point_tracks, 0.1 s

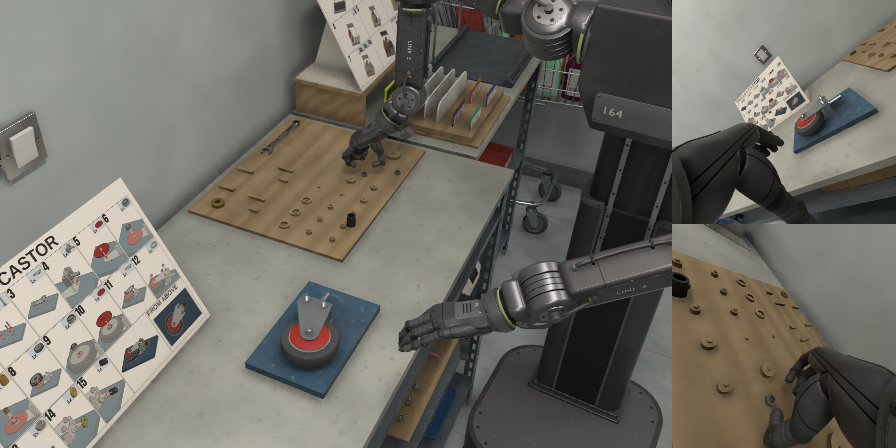R 65 -131 1663, 0 79 61, -100 -1 1, 22, tips 13 15 91, 14 62 92, 6 36 63, -8 33 56, -18 33 50. L 152 188 1104, -29 74 61, 95 30 9, 81, tips 13 10 103, 18 -89 104, 3 -90 105, -11 -90 102, -24 -88 86. Base. Camera 938, 0 -79 -61
0: (363.9, 121.4, 1.590)
1: (371.7, 166.8, 1.663)
2: (353.7, 166.7, 1.663)
3: (0.013, 0.015, 0.091)
4: (0.014, 0.062, 0.092)
5: (0.006, 0.036, 0.063)
6: (-0.008, 0.033, 0.056)
7: (-0.018, 0.033, 0.050)
10: (464.5, 292.0, 1.031)
11: (463.8, 353.8, 1.109)
12: (402.8, 335.5, 1.099)
13: (0.013, 0.010, 0.103)
14: (0.018, -0.089, 0.104)
15: (0.003, -0.090, 0.105)
16: (-0.011, -0.090, 0.102)
17: (-0.024, -0.088, 0.086)
base: (0.000, 0.000, 0.000)

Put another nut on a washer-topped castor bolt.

0: (364.0, 122.3, 1.591)
1: (370.8, 167.6, 1.664)
2: (355.0, 167.5, 1.665)
3: (0.014, 0.018, 0.090)
4: (0.014, 0.058, 0.092)
10: (464.7, 292.0, 1.031)
11: (464.0, 353.7, 1.108)
12: (403.0, 335.5, 1.099)
